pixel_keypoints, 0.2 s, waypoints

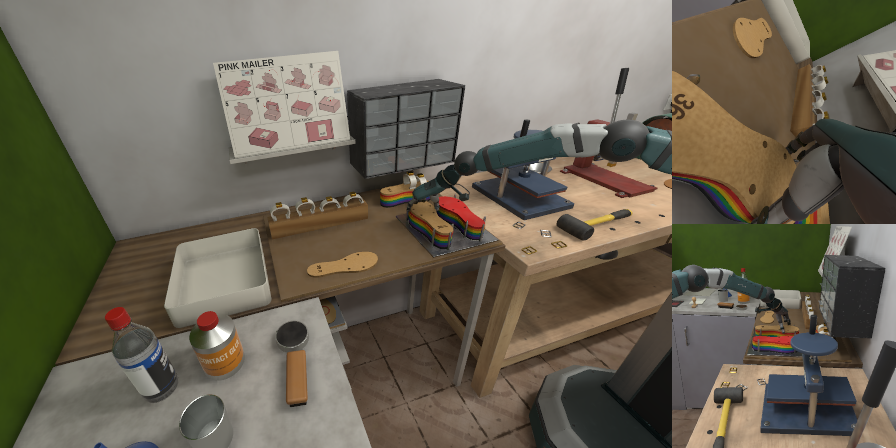R 312 -57 1159, 9 57 82, -99 0 11, 61, tips 14 -6 124, 16 94 126, 7 45 63. Base. Camera 1581, -6 -84 -54

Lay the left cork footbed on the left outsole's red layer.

R589443500597475500572475501t500496499i500503501m500499500 B500500500
